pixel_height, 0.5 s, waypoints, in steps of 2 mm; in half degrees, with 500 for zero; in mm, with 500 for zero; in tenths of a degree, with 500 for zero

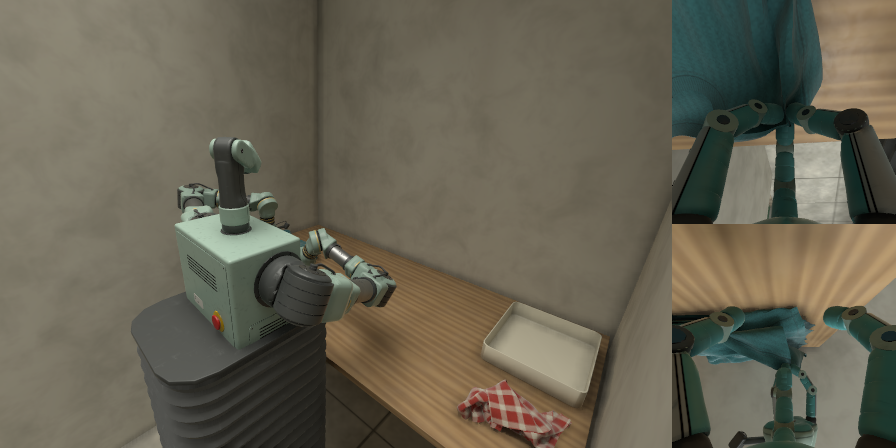R -157 629 1116, -45 77 45, -88 -32 -34, 80, tips 0 -48 146, 41 24 146, -41 24 147. L -277 614 1224, -1 100 6, 93 3 -36, 2, tips 0 11 144, 8 -4 142, -7 -3 142. Base. Camera 1531, 1 36 93, 100 -2 0

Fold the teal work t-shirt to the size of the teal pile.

R293270451500500500501t500499500i500500500m500500500 L271236492507516502513t500480487i476513481m524513481 B500500500
